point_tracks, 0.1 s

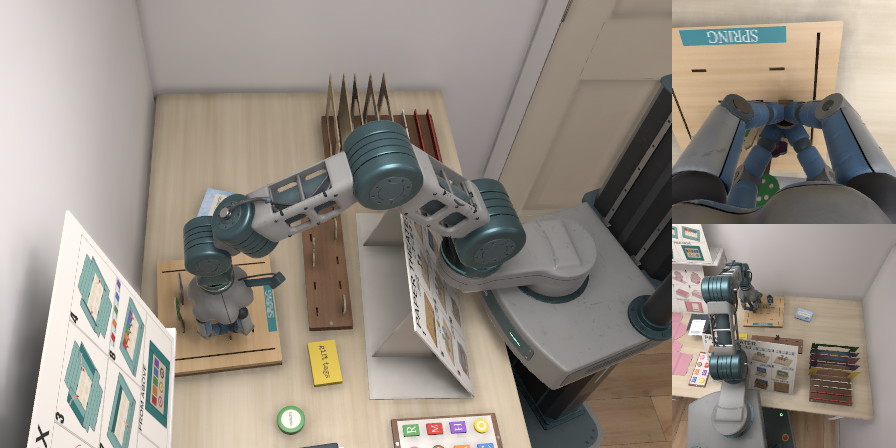R -194 175 1274, -1 54 84, -61 66 -43, 4, tips 0 -11 157, 12 0 156, 0 12 156, -11 0 157. Base. Camera 2017, 7 -59 -80
0: (218.4, 289.4, 1.174)
1: (231.5, 315.7, 1.280)
2: (222.5, 325.2, 1.269)
3: (0.000, -0.011, 0.157)
4: (0.012, 0.000, 0.156)
5: (0.000, 0.012, 0.156)
6: (-0.011, 0.000, 0.157)
base: (0.000, 0.000, 0.000)

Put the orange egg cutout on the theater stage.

0: (218.5, 290.4, 1.176)
1: (230.8, 317.3, 1.281)
2: (223.2, 325.3, 1.273)
3: (0.001, 0.004, 0.149)
4: (-0.005, 0.003, 0.146)
5: (0.003, -0.006, 0.145)
6: (0.013, 0.003, 0.141)
